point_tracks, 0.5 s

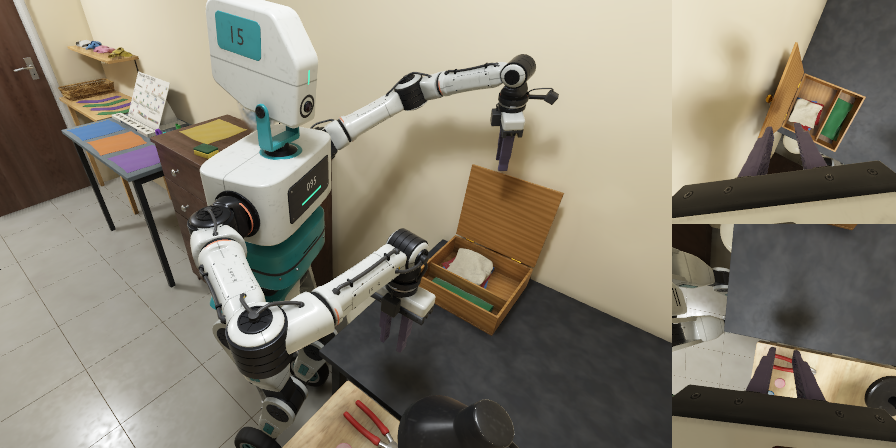R 126 256 836, -1 82 58, 78 37 -51, 31. L 468 -177 1069, 16 70 69, -18 71 -68, 39. Base. Camera 883, 0 -82 -58
0: (397.8, 301.2, 0.767)
1: (382.3, 333.1, 0.849)
2: (402.1, 345.2, 0.823)
10: (507.8, 122.5, 0.986)
11: (502.3, 166.6, 1.049)
12: (499.9, 154.1, 1.089)
base: (0.000, 0.000, 0.000)

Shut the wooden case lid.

0: (397.8, 301.2, 0.767)
1: (382.4, 333.1, 0.849)
2: (402.1, 345.3, 0.824)
10: (513.0, 122.5, 0.984)
11: (510.5, 166.6, 1.046)
12: (501.8, 153.8, 1.090)
